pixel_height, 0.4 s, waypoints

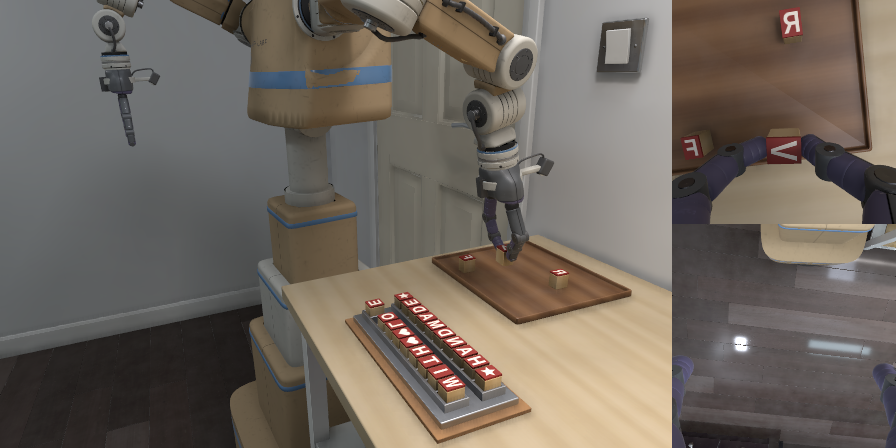R -487 144 1110, 0 100 0, 42 0 -91, 126, tips 0 -74 146, 0 74 147. L 266 307 728, 17 98 9, 21 5 -98, 19, tips 0 18 146, 0 -17 146. Base. Camera 395, -2 33 94, 100 5 0

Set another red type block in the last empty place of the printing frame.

R129135251500500500500 L462261087500421501485t500492497i500512496 B500500500
